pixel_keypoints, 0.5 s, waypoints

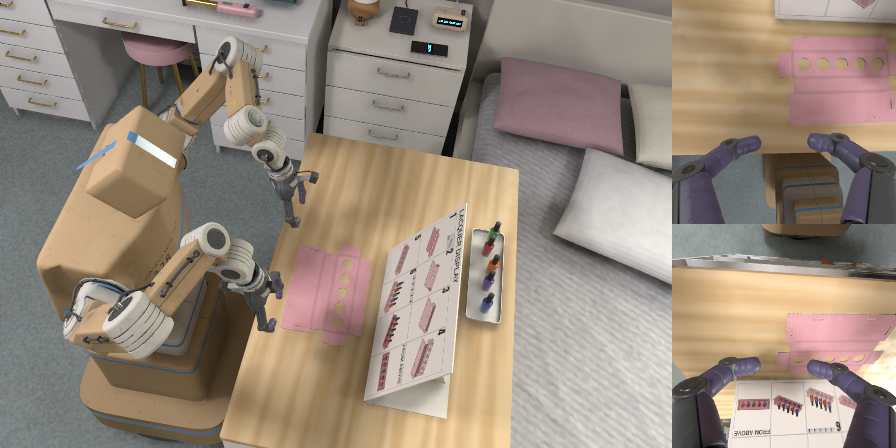R -133 197 1416, 29 54 79, 17 -84 51, 48, tips 0 -32 130, 0 32 130. L -89 -29 1576, 27 64 72, -15 77 -62, 47, tips 0 32 130, 0 -31 131. Base. Camera 1404, 5 -57 -82

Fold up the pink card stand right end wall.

R467613529481668526486624527t500500500i500500500 L488466517499528516504498516t500499500i500499500 B500500500
